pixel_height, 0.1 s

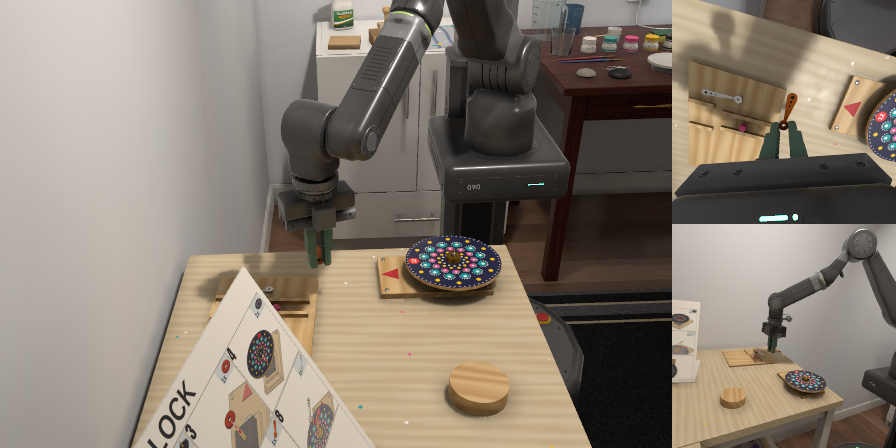R -44 609 921, 0 100 0, 94 0 33, 12. Camera 686, -2 51 86, 100 3 0

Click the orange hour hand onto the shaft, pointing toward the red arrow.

R356248085500449500488
